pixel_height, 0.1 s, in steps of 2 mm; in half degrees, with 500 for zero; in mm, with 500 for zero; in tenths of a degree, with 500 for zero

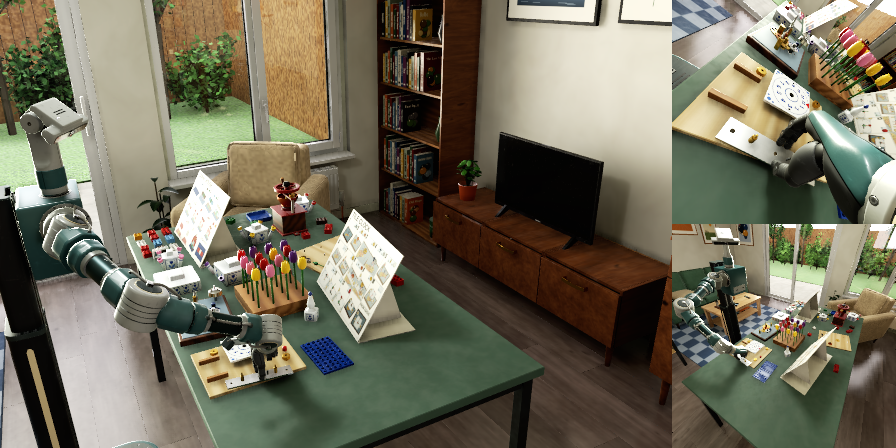R -245 999 1369, -1 100 2, -28 -2 96, 23, tips 17 29 124, 23 65 125, 7 68 125, -10 42 56, -22 42 51. Base. Camera 1787, -1 38 92, 100 4 0

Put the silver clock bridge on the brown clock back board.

R263372393499508500485t499503499i500499500m500496499r500502499l500499501 B500500500
